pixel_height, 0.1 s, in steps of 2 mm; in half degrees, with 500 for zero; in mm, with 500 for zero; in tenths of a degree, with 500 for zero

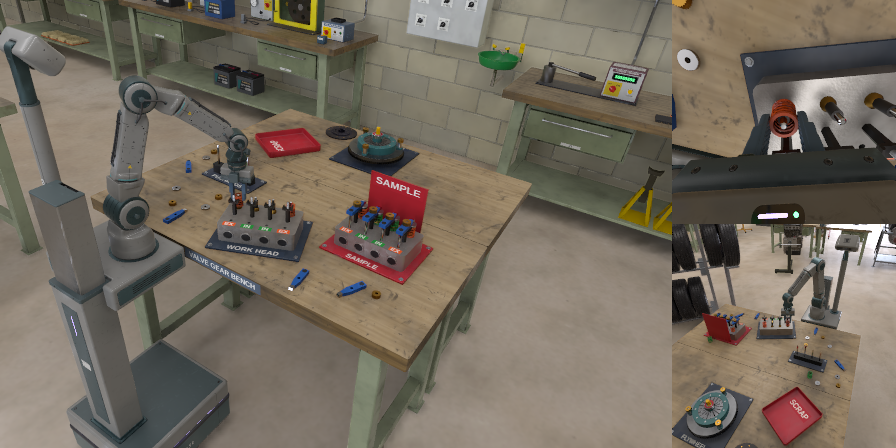R -302 958 1607, 0 100 -1, 99 0 -16, 33. Base. Camera 2050, 3 55 83, 100 -6 0

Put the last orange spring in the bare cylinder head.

R238197542500500500490
